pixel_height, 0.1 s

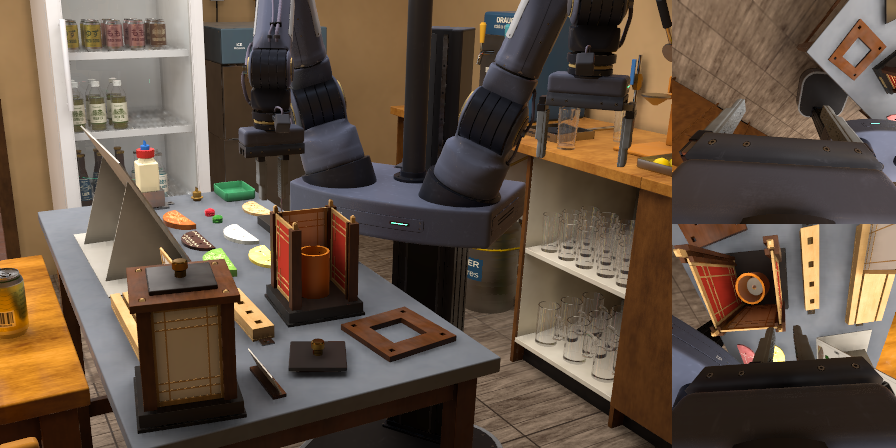R -114 367 1326, 0 100 0, -92 0 -38, 26. L 379 246 1124, 0 100 0, -88 0 48, 110. Base. Camera 584, 0 31 95, 100 -1 0

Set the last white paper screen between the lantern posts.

R252195220501498498500 L580153338500500500500 B500500500
